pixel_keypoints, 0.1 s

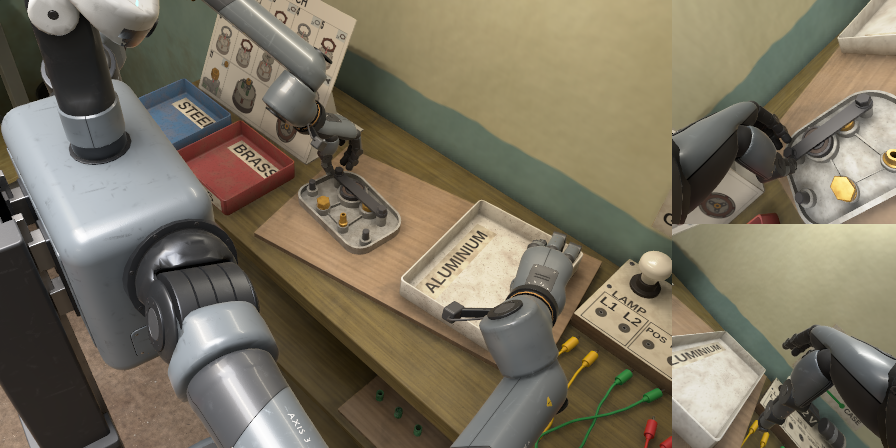R 293 86 1000, 29 29 91, 38 -91 17, 96, tips 17 -13 122, 29 106 123, 6 107 125, -18 107 121. L 6 -116 1359, -3 69 73, -81 41 -42, 24, tips 16 -27 124, 25 -67 124, 6 -67 125, -13 -40 66. Camera 969, 2 -70 -72

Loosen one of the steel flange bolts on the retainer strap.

R696557500685642500711532500t500500500i500500500m500500500r500500500 L504340501493415503511409498t500500500i500500500m500499500r500500500
